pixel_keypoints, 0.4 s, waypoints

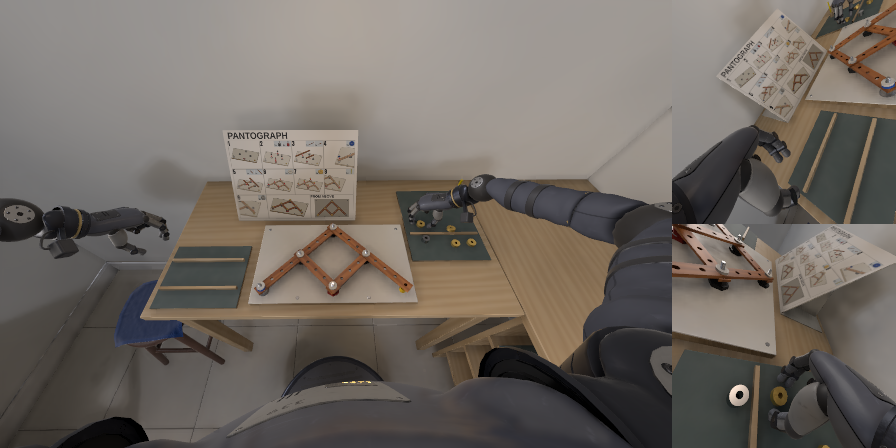R 296 -5 776, 0 60 80, -90 -35 27, 39, tips 15 20 124, 24 73 125, 6 73 125, -10 40 67, -22 39 60. L -475 49 578, 0 60 80, -56 66 -50, 41, tips 15 -19 124, 24 -75 125, 6 -75 125, -10 -40 65, -21 -39 59. Base. Head -9 53. Camera 641, 0 -61 -80

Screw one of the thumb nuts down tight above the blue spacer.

R596461503589501505577494500t500510500i500490500m500490500r500500500l500500499 L280482500303541497329513503t500500500i500500500m500500500r500500500l500499499 B500500500
